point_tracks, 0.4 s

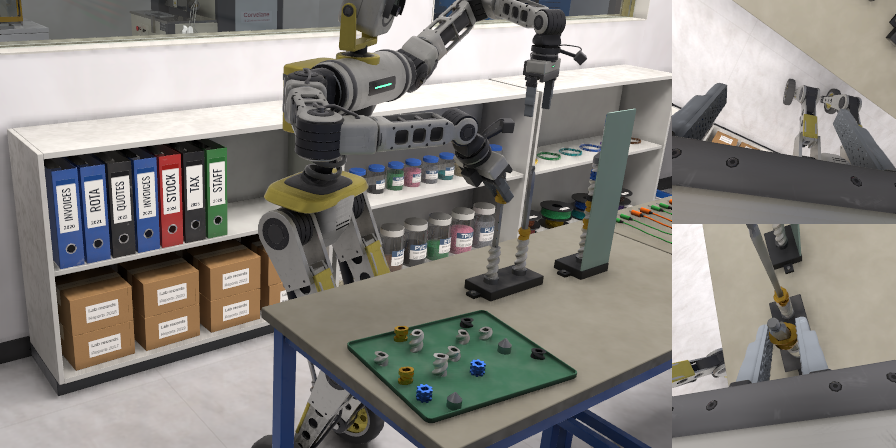R 348 -65 1643, 54 59 60, 52 33 -79, 25. L 504 -290 1955, -4 93 36, -56 27 -78, 110. Base. Camera 741, 4 -93 -36
0: (476.3, 155.4, 1.570)
1: (493.4, 189.0, 1.660)
2: (508.2, 195.4, 1.625)
10: (543.4, 58.4, 1.912)
11: (527.2, 111.0, 1.904)
12: (546.0, 102.8, 2.006)
base: (0.000, 0.000, 0.000)

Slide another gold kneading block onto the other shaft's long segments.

0: (471.9, 194.1, 1.600)
1: (493.0, 227.1, 1.680)
2: (499.4, 230.2, 1.665)
10: (543.5, 58.4, 1.912)
11: (527.2, 111.1, 1.904)
12: (546.0, 102.8, 2.006)
